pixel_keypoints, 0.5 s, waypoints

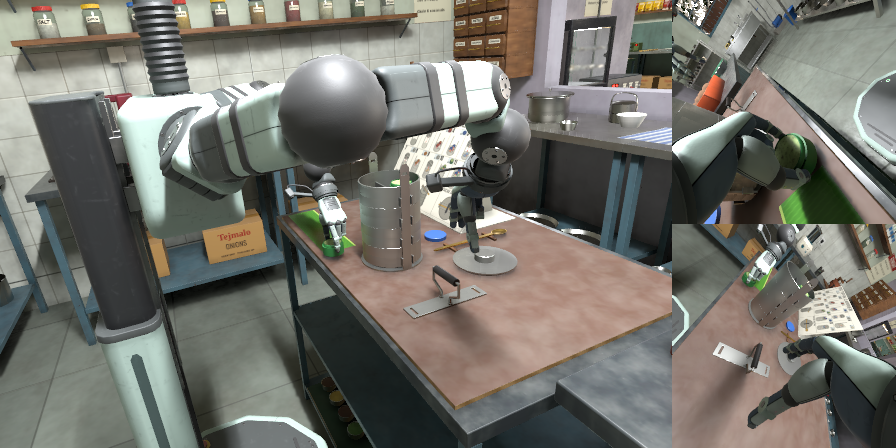R 211 16 692, 10 92 38, 0 -38 92, 81, tips 13 -10 103, 20 89 104, 5 90 105, -8 34 55. L -9 50 1072, 8 93 36, -38 -31 87, 31, tips 13 -9 104, 12 -69 105, 5 -37 54, -8 -34 49. Base. Camera 1268, -9 -92 -37

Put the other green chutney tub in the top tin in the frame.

R629406500t500499500i500500500r500500500 L487398447489468444494475454t501482497i502517497m500499499r500499499 B500500500
